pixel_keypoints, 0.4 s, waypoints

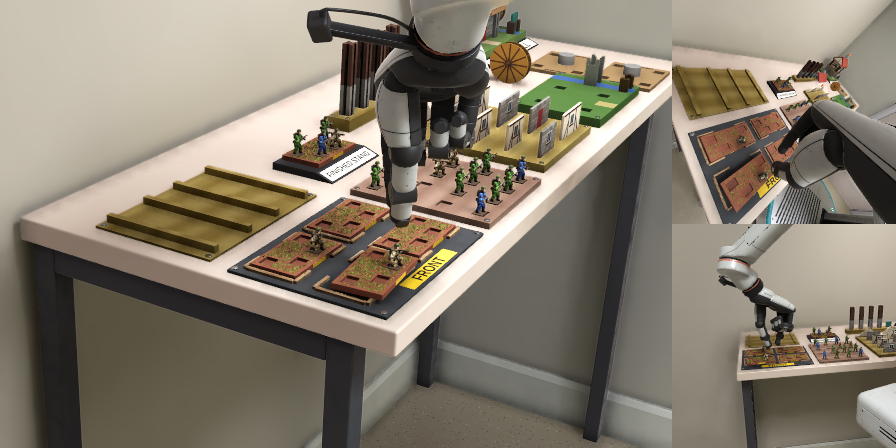R 64 -26 1141, -4 92 40, -3 -40 92, 6, tips 21 45 177, 22 84 178, 9 62 99, -14 58 88, -31 57 80. Camera 501, 5 -92 -40

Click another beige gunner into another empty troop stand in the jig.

R589254578582418579580406574t500503501i499501501m499500507r499500504l501500503
